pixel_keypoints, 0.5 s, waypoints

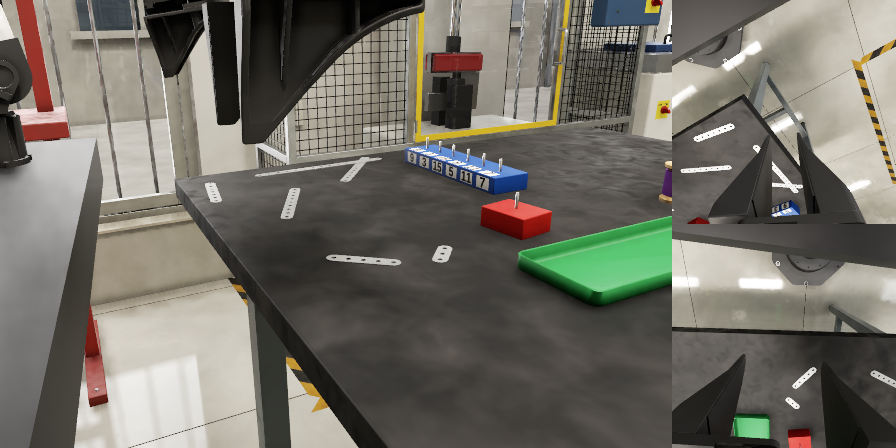R -60 -67 342, 1 95 32, -36 -29 88, 75. L -224 -211 752, 15 92 36, -2 -36 93, 26. Camera 186, -2 -94 -34

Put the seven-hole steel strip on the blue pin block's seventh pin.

R429066163474406170423348253 L309148485350285474332291475
